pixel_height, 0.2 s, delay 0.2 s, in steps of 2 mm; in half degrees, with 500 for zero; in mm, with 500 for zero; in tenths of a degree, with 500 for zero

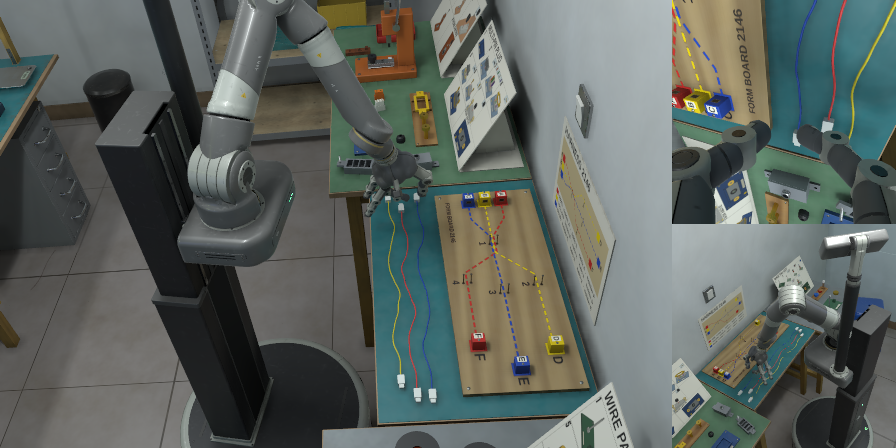R 72 1206 1381, 34 91 23, -94 33 7, 23, tips 0 -24 176, 30 125 157, 0 22 178, -30 125 157. Base. Camera 2130, -7 68 73, 99 11 0

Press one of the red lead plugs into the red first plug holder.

R409192457496499506501t500500500i500500500m500500500r500500500 B500500500
